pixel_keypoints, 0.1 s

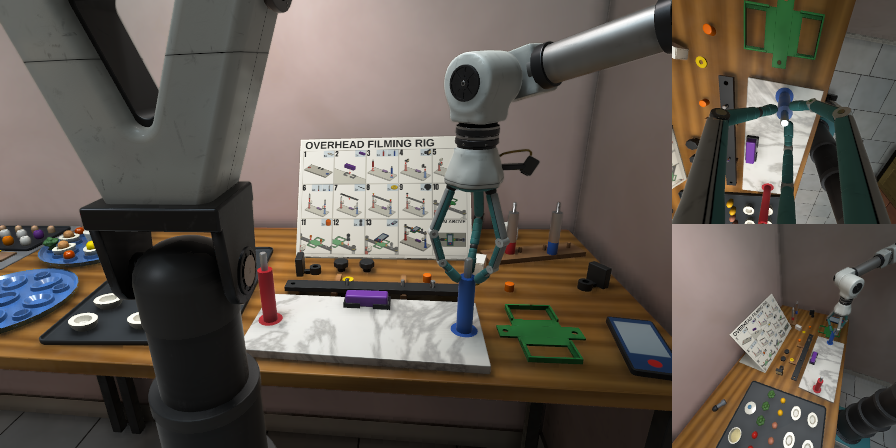R 210 77 691, 4 93 36, -49 33 -81, 25, tips 0 -18 199, 19 5 200, -11 15 199. Base. Camera 1253, -5 -93 -35

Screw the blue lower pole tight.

R641428482637529489635548474t500494500i504504500m493502500 B500500500
